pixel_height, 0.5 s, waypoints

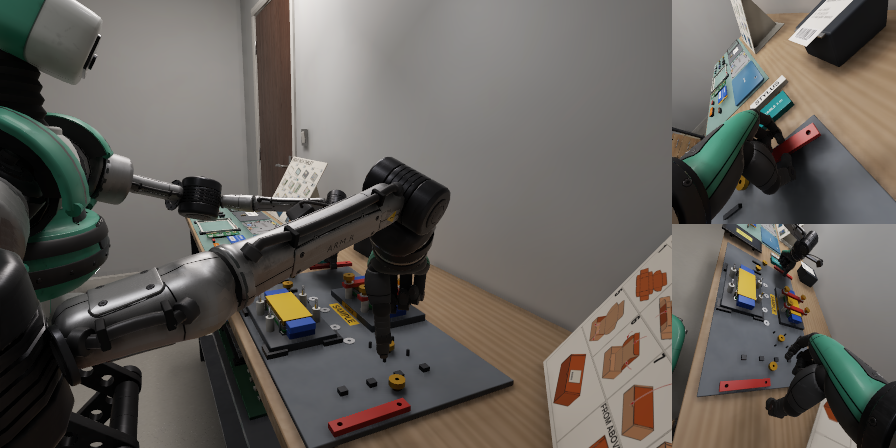R 62 254 480, 1 100 1, 9 -1 100, 46, tips 15 4 123, 15 86 120, 6 44 74, -10 41 66, -22 39 59. L -16 376 1059, 0 100 1, 29 0 -96, 7, tips 18 -31 107, 18 -62 108, 6 -45 62, -10 -42 56, -22 -42 51. Base. Camera 400, 0 23 97, 100 -1 0

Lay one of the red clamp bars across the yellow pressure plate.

R381328147500500500472t502521483i502484487m500500500r500500500l500500500 L323267048500571501493t500496498i501506497m500501501r500500500l500500500 B500500500
